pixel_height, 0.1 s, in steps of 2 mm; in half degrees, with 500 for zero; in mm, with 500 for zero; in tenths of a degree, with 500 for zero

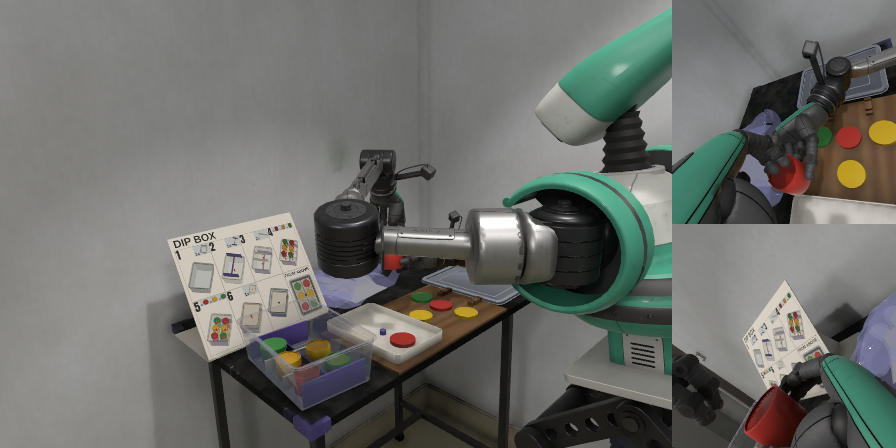R 123 383 1136, -63 -1 -77, -77 -1 63, 46, tips 15 16 124, 23 77 125, 6 75 125, -10 43 56, -22 42 51. L 123 311 1072, 0 100 -1, -26 -1 -96, 67, tips 15 -6 124, 24 -88 125, 7 -88 125, -10 -40 66, -22 -39 59. Base. Camera 1341, -1 24 97, 100 5 0

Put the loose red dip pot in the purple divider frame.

R392258479500500500485t504540487i498480495m499480493r500499500l500500500 L392235515500519500501t500501500i500499500m500500500r500500500l500500500 B500500500
